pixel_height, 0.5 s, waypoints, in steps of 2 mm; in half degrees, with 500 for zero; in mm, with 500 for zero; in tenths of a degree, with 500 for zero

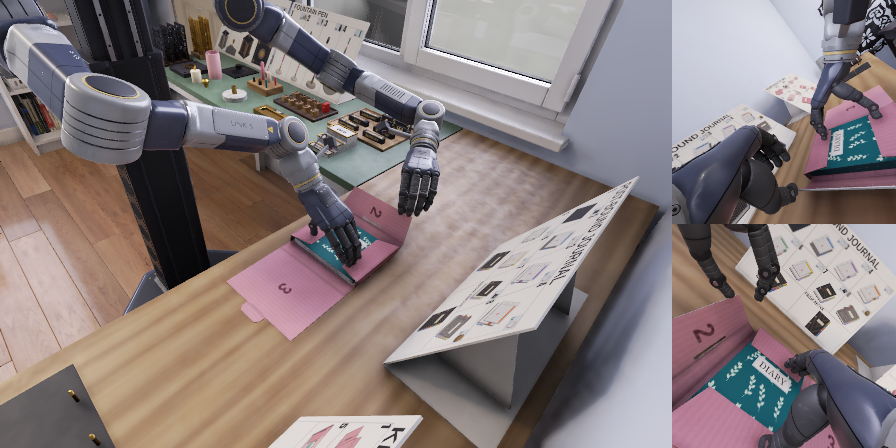R 24 541 583, 2 100 -1, 78 -2 -63, 96, tips 16 -8 122, 21 106 124, 3 106 125, -13 107 121, -28 105 102. L 173 490 646, -13 85 -51, 22 52 82, 31, tips 14 -24 124, 21 -70 125, 4 -70 125, -12 -71 122, -28 -73 109. Base. Camera 1324, 3 64 77, 100 -5 0

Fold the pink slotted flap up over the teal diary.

R333242390501500501500t501501500m502498501l500500500 L391212426501494504497t504497500i500500499m500500500l500500501 B500500500
